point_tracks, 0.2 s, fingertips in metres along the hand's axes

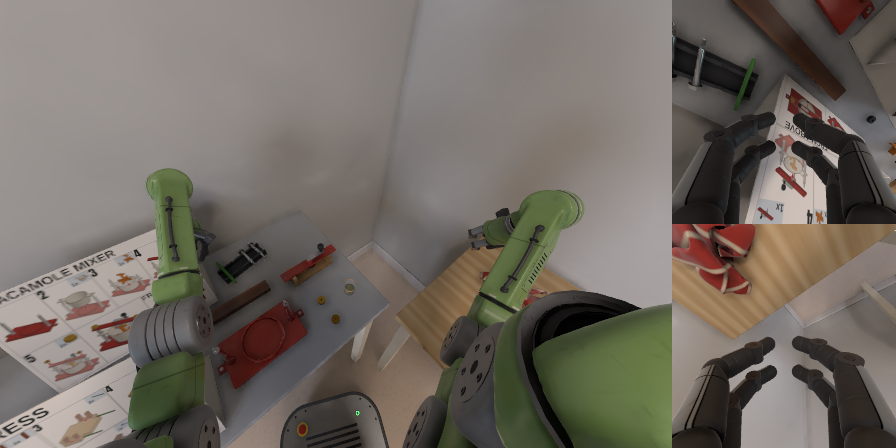R 440 51 673, 10 31 95, -99 8 8, 18, tips 18 -17 146, 18 17 146, -18 17 146, -18 -17 146. L -427 106 662, -21 75 63, -24 58 -78, 18, tips 18 17 147, 18 -17 147, -18 -17 147, -18 17 147. Base. Camera 752, 0 -68 -74
0: (506.7, 228.8, 0.559)
1: (488.1, 239.6, 0.672)
2: (475.0, 240.5, 0.674)
3 thumb: (0.018, -0.017, 0.146)
4 index: (0.018, 0.017, 0.146)
5 middle: (-0.018, 0.017, 0.146)
6 ring: (-0.018, -0.017, 0.146)
10: (181.5, 229.0, 0.587)
11: (185.7, 263.5, 0.648)
12: (195.2, 254.4, 0.677)
13 thumb: (0.018, 0.017, 0.147)
14 index: (0.018, -0.017, 0.147)
15 middle: (-0.018, -0.017, 0.147)
16 ring: (-0.018, 0.017, 0.147)
base: (0.000, 0.000, 0.000)

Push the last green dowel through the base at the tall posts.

0: (506.6, 228.8, 0.559)
1: (488.0, 239.6, 0.672)
2: (475.0, 240.5, 0.674)
5 middle: (-0.018, 0.016, 0.146)
10: (204.3, 234.3, 0.645)
11: (205.8, 265.8, 0.703)
12: (216.0, 258.5, 0.732)
